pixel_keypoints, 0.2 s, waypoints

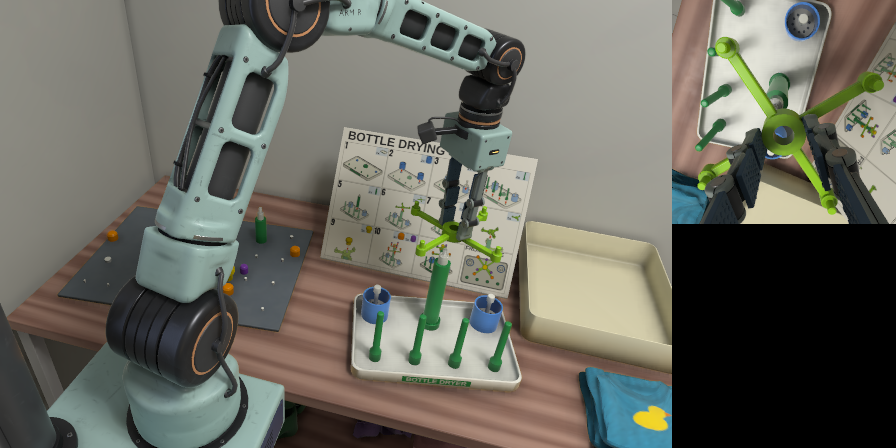R 209 -7 896, -5 83 56, -42 -53 74, 38. Base. Camera 747, 5 -82 -57

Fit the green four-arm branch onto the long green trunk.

R638404502628501517621492486 B500500500
